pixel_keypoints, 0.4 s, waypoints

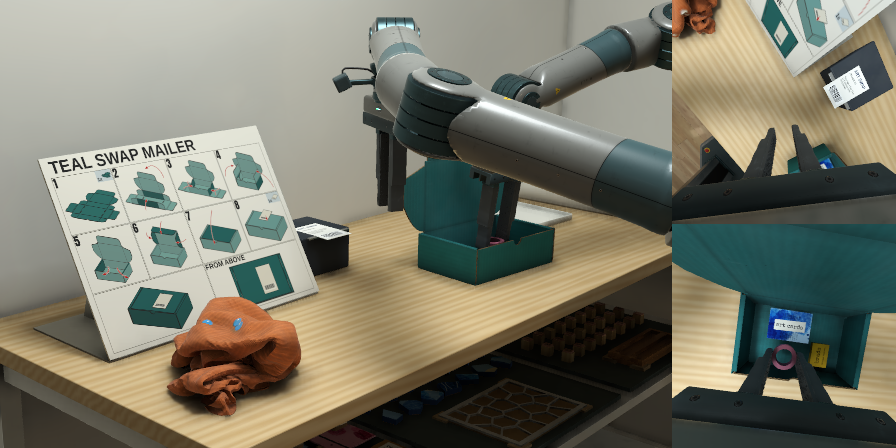R 278 27 1836, -10 93 35, 74 -17 65, 42. L 88 -37 1681, -1 97 26, -38 -24 89, 30. Base. Camera 554, 1 -97 -26

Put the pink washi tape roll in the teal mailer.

R664461505643559506664551504 L555356500546459500559470500 B500500500
